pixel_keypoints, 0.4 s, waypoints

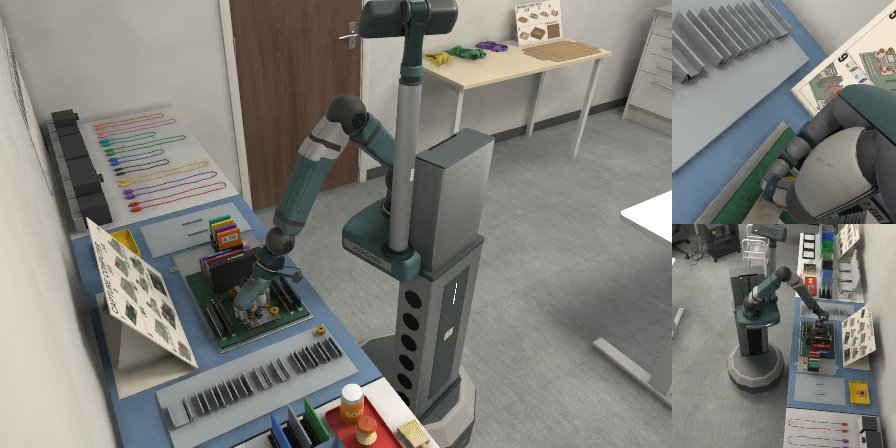R -221 259 1409, 1 82 57, -79 35 -50, 0, tips 17 41 121, 17 51 121, 6 43 72. Base. Camera 1064, -1 -82 -57

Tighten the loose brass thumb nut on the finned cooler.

R413589505422637506412644503t498491503i498511503m500500502 B500500500
